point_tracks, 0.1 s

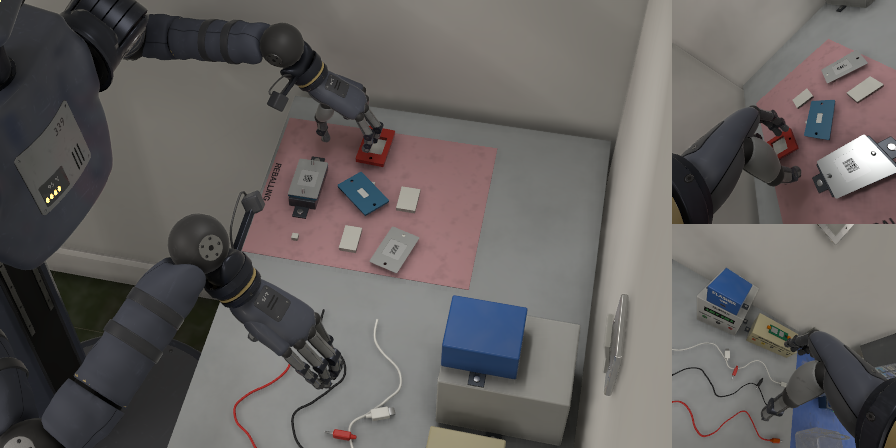R -55 165 1472, 4 61 79, 91 31 -29, 96, tips 15 -12 123, 21 106 124, 4 106 125, -13 107 122, -28 104 102. L 19 -150 1979, 5 60 80, -97 -17 19, 59, tips 15 -10 125, 24 -84 125, 7 -84 125, -10 -40 65, -21 -39 60. Base. Camera 1539, -4 -61 -79
0: (286.1, 297.2, 1.377)
1: (254.2, 333.6, 1.489)
2: (333.2, 363.6, 1.455)
3: (0.015, -0.012, 0.123)
4: (0.021, 0.106, 0.124)
5: (0.004, 0.106, 0.125)
6: (-0.013, 0.107, 0.122)
7: (-0.028, 0.104, 0.102)
10: (342.2, 91.1, 1.883)
11: (323.8, 134.6, 1.987)
12: (367.4, 141.5, 1.972)
13: (0.015, -0.010, 0.125)
14: (0.024, -0.084, 0.125)
15: (0.007, -0.084, 0.125)
16: (-0.010, -0.040, 0.065)
17: (-0.021, -0.039, 0.060)
base: (0.000, 0.000, 0.000)

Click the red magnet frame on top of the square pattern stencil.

0: (285.9, 297.4, 1.377)
1: (254.0, 333.8, 1.488)
2: (333.0, 363.9, 1.455)
10: (362.4, 79.5, 1.902)
11: (343.6, 123.5, 2.005)
12: (386.8, 130.7, 1.989)
13: (0.015, -0.009, 0.125)
15: (0.007, -0.085, 0.125)
16: (-0.010, -0.040, 0.066)
